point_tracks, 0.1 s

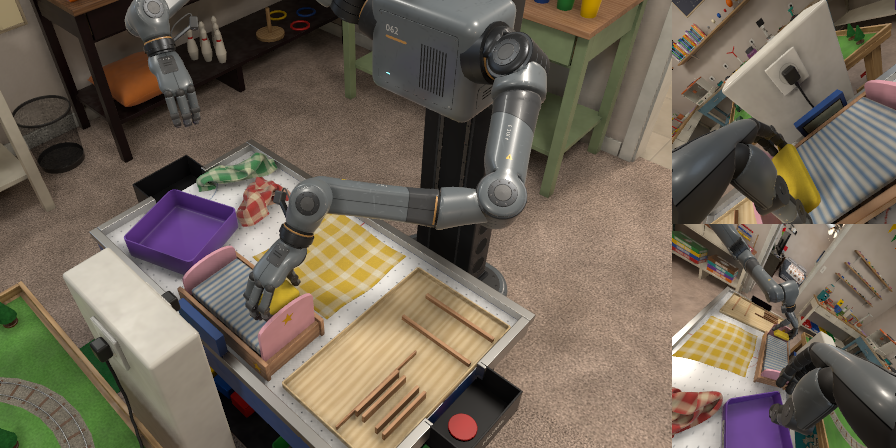R -322 -240 1352, 5 72 69, 41 62 -67, 24, tips 17 26 123, 25 67 125, 6 67 124, -14 67 121. L -121 142 1213, 5 72 69, 70 -52 49, 86, tips 17 9 123, 28 -93 124, 6 -94 124, -16 -86 121. Base. Camera 1070, -4 -72 -69
0: (175.5, 64.2, 1.269)
1: (185.5, 108.5, 1.367)
2: (190.5, 118.4, 1.338)
3: (0.017, 0.026, 0.123)
4: (0.025, 0.067, 0.125)
5: (0.006, 0.067, 0.124)
6: (-0.014, 0.067, 0.121)
10: (265.6, 253.5, 1.130)
11: (293.4, 280.2, 1.239)
12: (252.9, 311.4, 1.187)
13: (0.017, 0.009, 0.123)
14: (0.028, -0.093, 0.124)
15: (0.006, -0.094, 0.124)
16: (-0.016, -0.086, 0.121)
base: (0.000, 0.000, 0.000)

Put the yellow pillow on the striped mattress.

0: (175.6, 64.1, 1.269)
1: (185.6, 108.3, 1.367)
2: (190.7, 118.4, 1.337)
4: (0.025, 0.066, 0.125)
5: (0.006, 0.066, 0.124)
10: (263.5, 262.5, 1.131)
11: (288.5, 290.9, 1.236)
12: (253.5, 317.9, 1.191)
13: (0.018, -0.004, 0.126)
14: (0.027, -0.084, 0.125)
15: (0.006, -0.090, 0.124)
